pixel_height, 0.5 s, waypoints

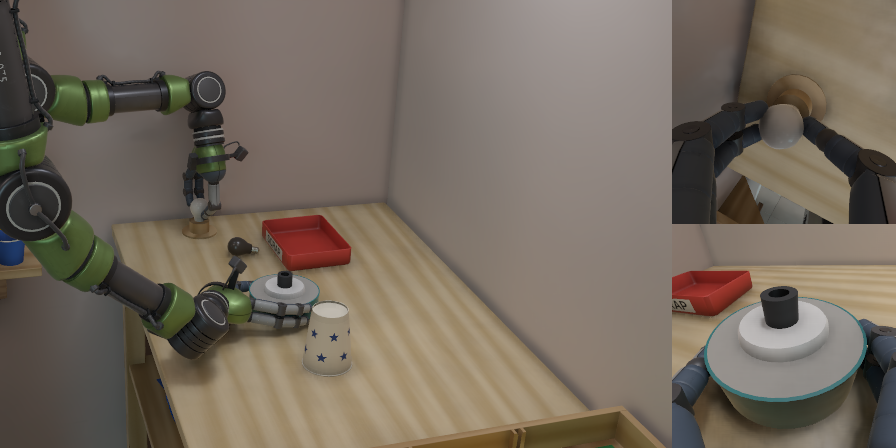R -51 810 1512, 73 22 65, 67 0 -75, 112, tips 0 -64 145, 12 66 147, -12 65 147. L -223 777 1823, -16 95 25, 52 30 -80, 27, tips 0 22 145, 12 -22 147, -12 -24 146. Base. Camera 835, 2 40 92, 100 -6 0

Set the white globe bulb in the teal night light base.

R277299024500500500485t500537500i500471502m500473502 L205189101500494500485t500484494i500512496m500513497 B500500500
